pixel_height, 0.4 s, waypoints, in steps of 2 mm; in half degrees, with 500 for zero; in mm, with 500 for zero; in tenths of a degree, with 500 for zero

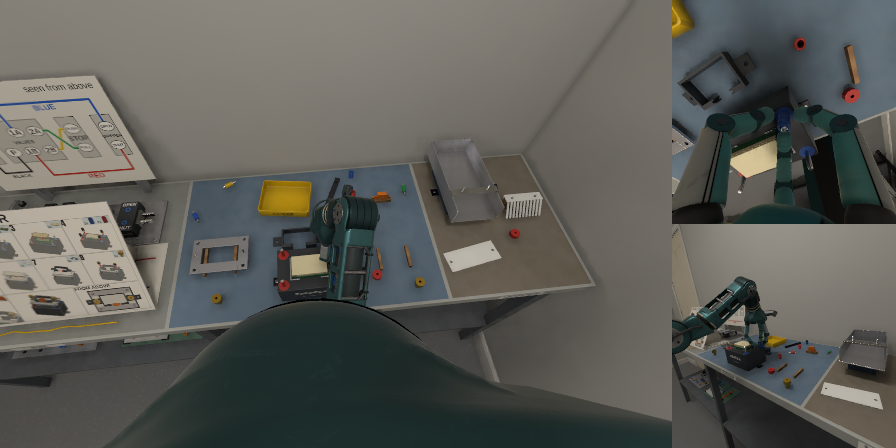R -7 690 351, 1 100 0, 61 0 -79, 27, tips 0 -22 152, 19 11 152, -18 11 151. Base. Camera 1648, 0 86 52, 100 0 0

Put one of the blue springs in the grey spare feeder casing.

R339230496510500500510t500498500i502501500m491504503 B500500500
